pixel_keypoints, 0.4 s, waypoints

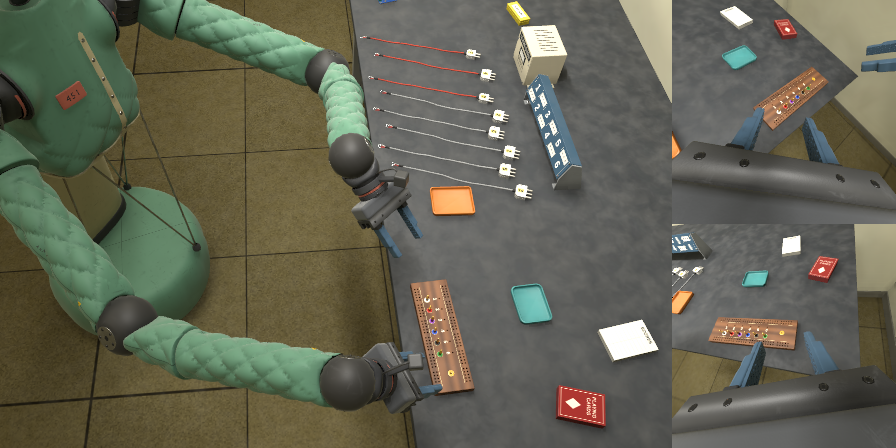R 162 270 1188, 69 10 72, 42 75 -51, 55. L 140 36 1321, 53 81 25, -70 59 -40, 54. Camera 2075, 1 -56 -83

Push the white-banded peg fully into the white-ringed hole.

R534733484566697486588755483 L529436498546526497573491499
